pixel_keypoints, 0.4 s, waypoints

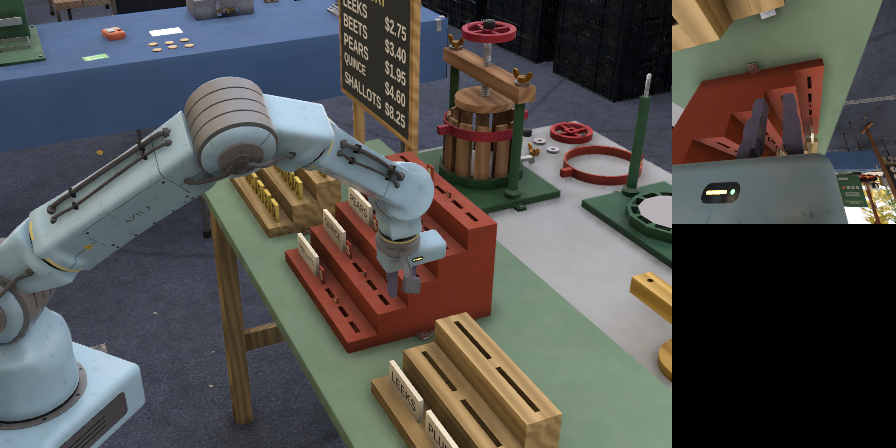R 97 104 1349, 1 80 60, -93 23 -30, 18. Base. Camera 893, -3 -88 -48

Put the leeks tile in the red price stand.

R574620423584714416561723415 B500500500
